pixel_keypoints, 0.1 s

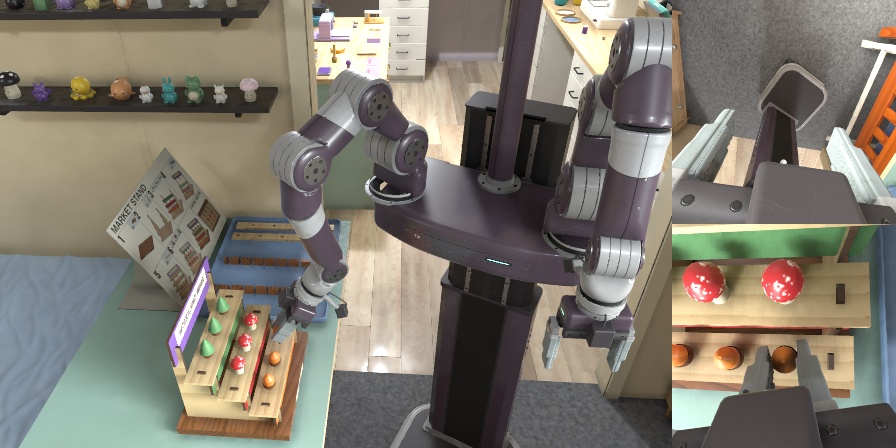R -130 244 1286, -53 72 45, -10 -58 81, 26. L 404 223 933, 4 81 59, -100 -2 9, 94. Base. Camera 1054, -4 -81 -59

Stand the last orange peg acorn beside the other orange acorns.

R470611504444667512443657496 L758622500 B500500500
